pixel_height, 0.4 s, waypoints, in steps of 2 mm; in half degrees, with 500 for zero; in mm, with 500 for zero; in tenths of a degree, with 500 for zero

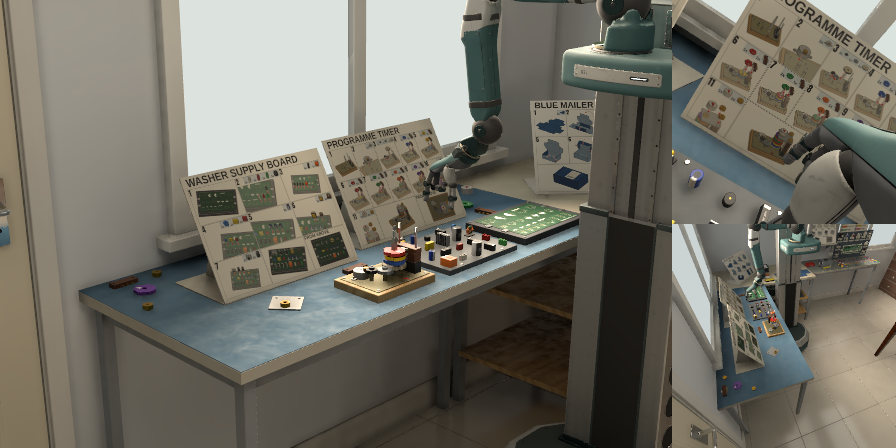R 262 728 2467, -14 98 -10, -61 0 79, 52, tips 15 1 124, 15 93 126, 7 44 74. Base. Camera 1625, 0 31 95, 100 1 0

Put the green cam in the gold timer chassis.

R437200449501500499500t500500500i500501500m500500500 B501500442
